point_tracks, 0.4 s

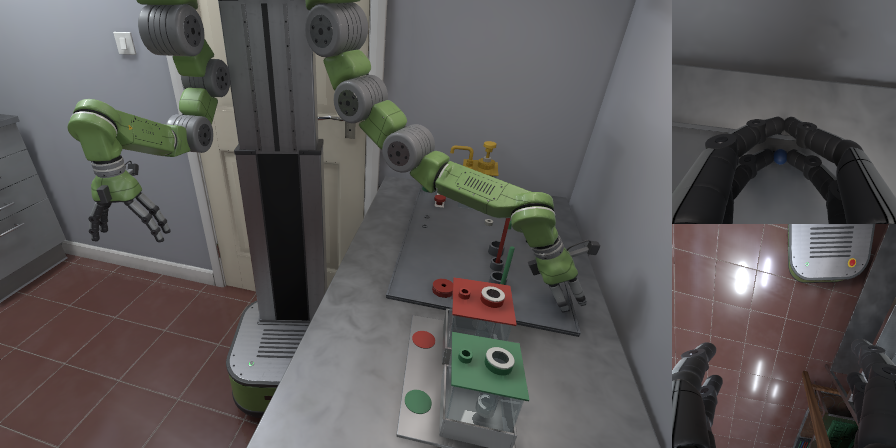R -470 19 912, 1 85 52, 100 1 -4, 126, tips 18 -74 147, 18 74 147, -18 74 147, -18 -74 147. L 533 174 901, 52 78 34, -21 51 -83, 0, tips 19 6 146, 18 -7 146, -18 -17 147, -18 11 147. Base. Camera 1454, -1 -86 -52
0: (114.2, 183.6, 0.850)
1: (98.8, 230.7, 0.915)
2: (161.1, 231.5, 0.909)
3: (0.018, -0.074, 0.147)
4: (0.018, 0.074, 0.147)
5: (-0.018, 0.074, 0.147)
6: (-0.018, -0.074, 0.147)
10: (552.8, 260.2, 0.860)
11: (572.0, 302.8, 0.893)
12: (569.5, 296.9, 0.909)
13: (0.019, 0.006, 0.146)
14: (0.018, -0.007, 0.146)
15: (-0.018, -0.017, 0.147)
16: (-0.018, 0.011, 0.147)
base: (0.000, 0.000, 0.000)

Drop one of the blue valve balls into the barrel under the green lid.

0: (114.2, 183.6, 0.850)
1: (98.7, 230.6, 0.915)
2: (161.0, 231.5, 0.909)
10: (560.6, 247.1, 0.842)
11: (581.9, 289.2, 0.876)
12: (579.5, 283.0, 0.892)
13: (0.019, 0.004, 0.145)
14: (0.018, -0.003, 0.144)
15: (-0.018, -0.009, 0.144)
16: (-0.018, 0.005, 0.144)
